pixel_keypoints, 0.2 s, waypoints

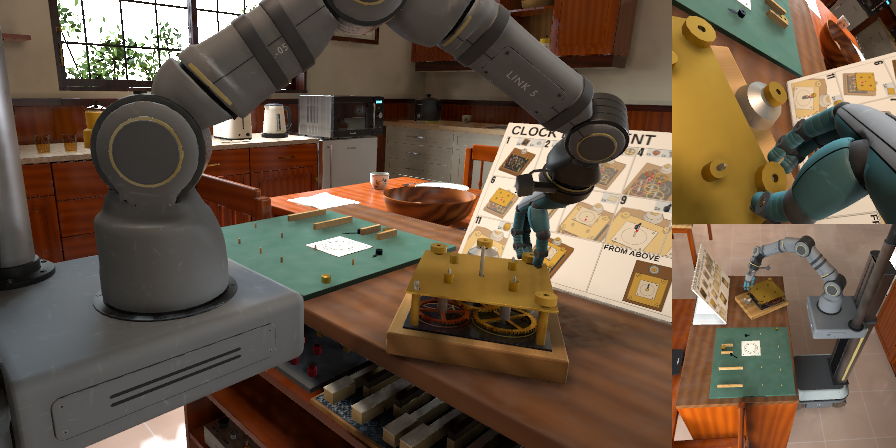R 283 45 718, 3 96 26, -8 -26 96, 26, tips 13 19 105, 20 57 106, 6 58 105. Base. Camera 323, 1 -97 -26

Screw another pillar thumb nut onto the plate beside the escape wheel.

R699423501699552503688538497t500499500i500494500m500495500
